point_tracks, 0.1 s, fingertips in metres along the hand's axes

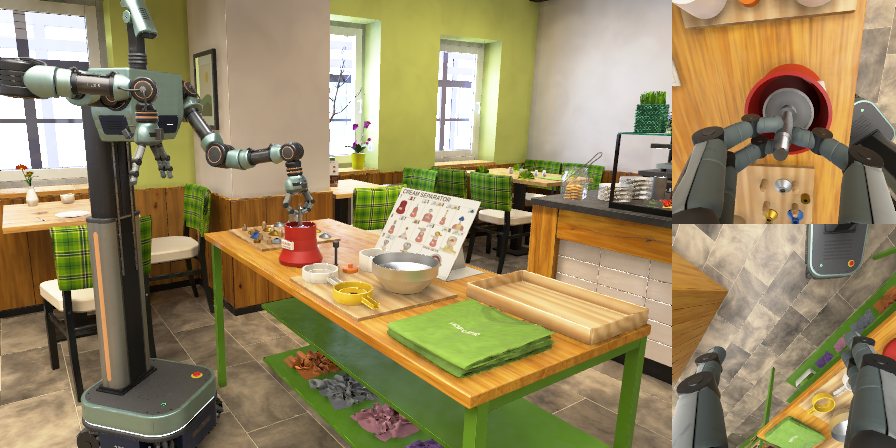R -520 -134 1444, -1 98 21, 29 -20 94, 126, tips 0 -75 146, 12 74 147, -12 74 147. L -135 -38 1944, 12 98 18, -90 18 -41, 2, tips 0 14 130, 12 -9 132, -12 -2 130. Base. Camera 562, 0 -98 -21
0: (147.0, 131.8, 1.419)
1: (133.0, 178.3, 1.376)
2: (165.5, 172.3, 1.513)
3 thumb: (0.000, -0.075, 0.146)
4 index: (0.012, 0.074, 0.147)
5 middle: (-0.012, 0.074, 0.147)
10: (295.2, 181.6, 1.923)
11: (296.6, 213.5, 1.939)
12: (302.1, 212.5, 1.948)
13 thumb: (0.000, 0.014, 0.130)
14 index: (0.012, -0.009, 0.132)
15 middle: (-0.012, -0.002, 0.130)
base: (0.000, 0.000, 0.000)

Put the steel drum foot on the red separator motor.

0: (146.8, 131.8, 1.419)
1: (132.8, 178.3, 1.376)
2: (165.4, 172.4, 1.512)
10: (295.2, 182.7, 1.923)
11: (297.0, 214.5, 1.940)
12: (301.8, 213.6, 1.949)
13 thumb: (0.000, 0.006, 0.125)
14 index: (0.012, 0.007, 0.120)
15 middle: (-0.012, -0.004, 0.133)
